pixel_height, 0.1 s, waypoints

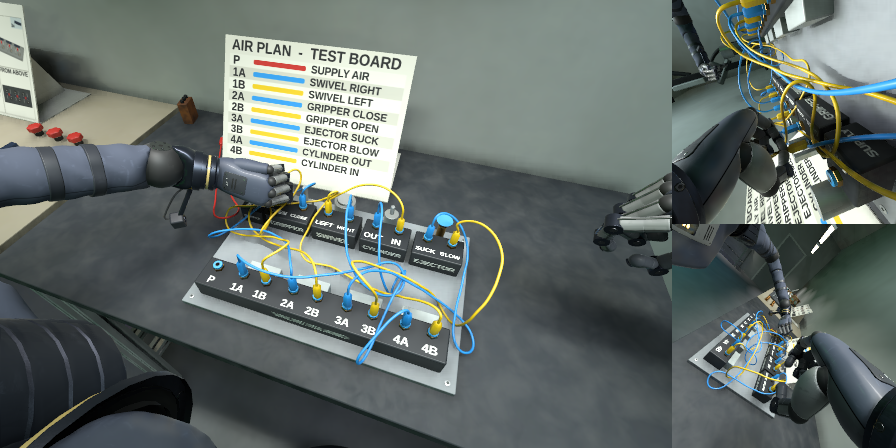R 313 303 219, -36 90 23, -88 -41 22, 13, tips 17 27 106, 17 67 108, 6 43 74, -10 40 66, -22 39 60. L -98 435 486, 56 45 70, -78 0 62, 0, tips 17 -39 106, 19 -52 107, 7 -44 68, -10 -40 60, -21 -40 54. Base. Head 26 49. Camera 519, 0 75 66, 100 0 0

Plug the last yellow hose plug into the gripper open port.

R608253215500499500501t500500501i500500499m500500500r500500500l500500500 L287184082500500501501t503482489i504518488m500500495r500499497l500499497 B500500500 E497500
